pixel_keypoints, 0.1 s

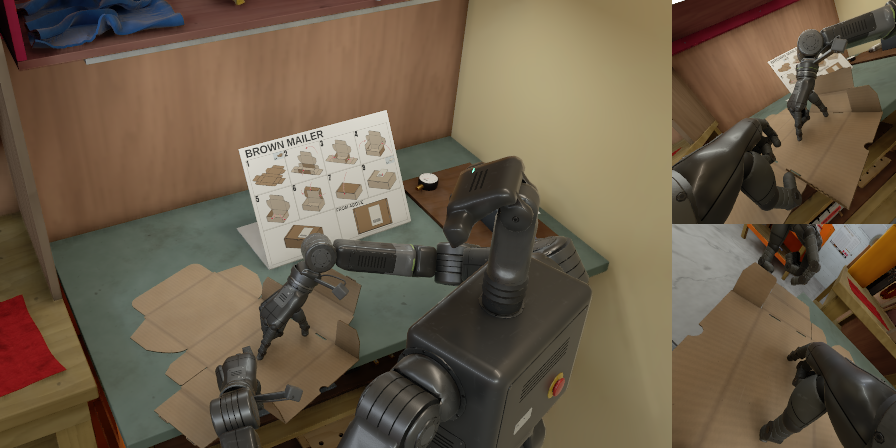R -115 260 1720, -3 80 61, -79 36 -50, 72, tips 15 -12 122, 15 107 123, 6 43 74, -9 40 66, -21 39 59. L -159 312 1545, 9 45 89, 22 86 -46, 26, tips 19 -19 106, 16 -78 108, 6 -44 74, -10 -40 67, -22 -39 60. Base. Camera 2097, 3 -80 -59

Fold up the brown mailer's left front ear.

R446624504463670502434695508t501504501i503484504m500500500r500500500l500500500 L420694520428747513423711517t498503501i500500500m500500499r500499500l500500500 B500500500
